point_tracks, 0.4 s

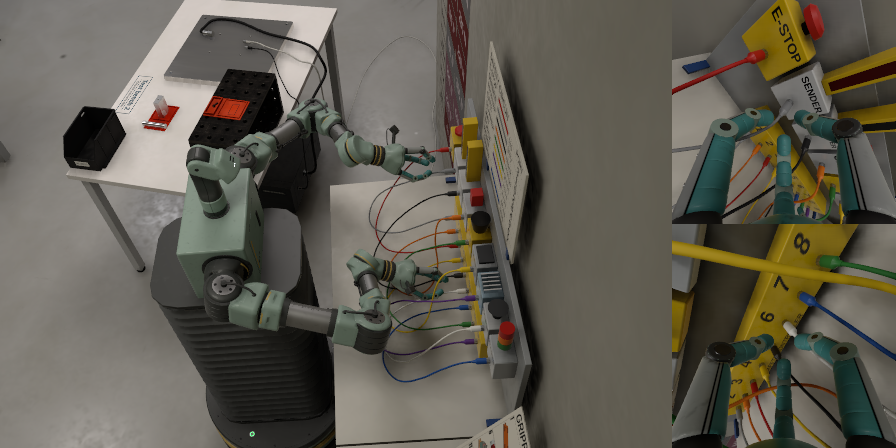R 299 171 1930, 94 23 23, -33 56 76, 28, tips 0 -22 147, 19 11 147, -19 11 147. L 274 -177 2010, 94 14 30, 32 -63 -71, 28, tips 0 22 147, 19 -11 147, -19 -11 147. Base. Camera 2553, -11 -61 -78
0: (400.6, 273.4, 1.902)
1: (442.8, 278.1, 1.912)
2: (435.3, 286.5, 1.948)
3: (0.000, -0.022, 0.147)
4: (0.019, 0.011, 0.147)
5: (-0.019, 0.011, 0.147)
10: (389.8, 157.2, 1.973)
11: (429.9, 158.3, 1.993)
12: (423.2, 169.4, 2.027)
13: (0.000, 0.022, 0.147)
14: (0.019, -0.011, 0.147)
15: (-0.019, -0.011, 0.147)
base: (0.000, 0.000, 0.000)

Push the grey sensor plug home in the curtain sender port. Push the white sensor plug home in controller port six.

0: (379.3, 253.5, 1.848)
1: (418.7, 269.5, 1.871)
2: (408.0, 275.6, 1.907)
10: (370.6, 148.4, 1.963)
11: (406.1, 152.8, 2.017)
12: (396.8, 164.1, 2.043)
13: (0.000, 0.023, 0.147)
